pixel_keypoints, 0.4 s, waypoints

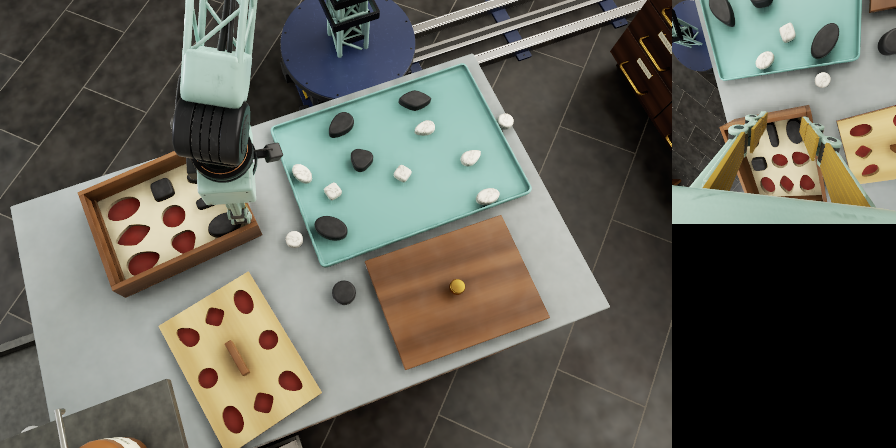R -182 -56 1049, -6 20 98, 9 98 -19, 66. Camera 1083, -2 -33 -94

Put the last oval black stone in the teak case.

R483447501490450502479512494
